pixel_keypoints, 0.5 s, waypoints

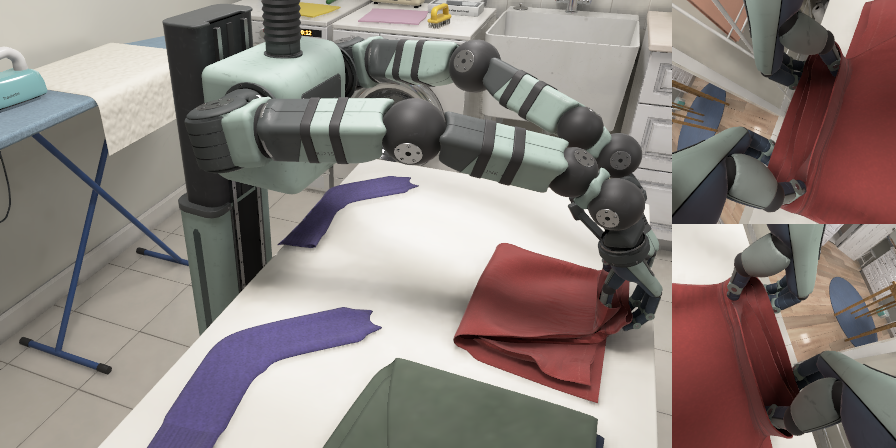R 424 138 935, -27 85 46, 96 22 16, 12, tips 13 25 105, 17 50 105, 3 50 105, -11 51 103. L 470 81 1031, -17 73 67, -67 -58 47, 11, tips 13 -27 105, 17 -51 106, 3 -51 105, -11 -51 102. Base. Camera 640, -1 -86 -51

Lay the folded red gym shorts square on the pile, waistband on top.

R817543494770639496792644496t500497499i501506500m500506500r500505500 L815493505773563504793584499t499504500i500496500m500495500r500496500
